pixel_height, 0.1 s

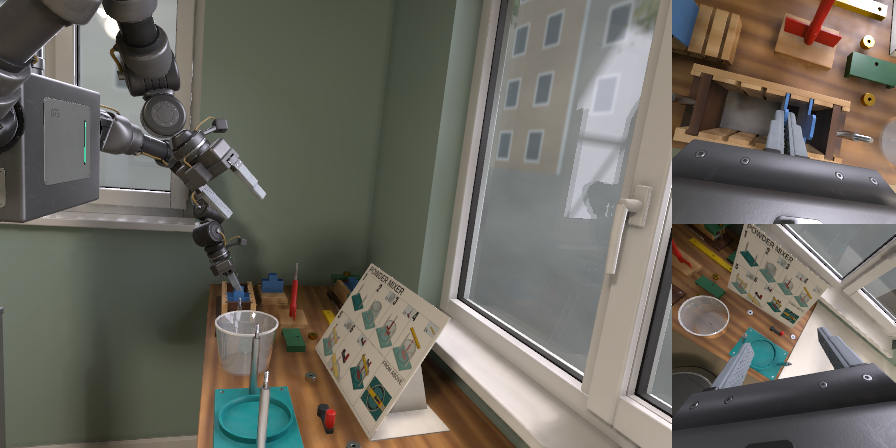R -173 117 854, 66 71 26, 72 -50 -48, 90. L -276 478 1398, 49 87 13, 26 0 -97, 3. Base. Camera 580, 2 16 99, 100 -10 0

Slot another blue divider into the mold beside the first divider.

R241202463 L237290097500500500497
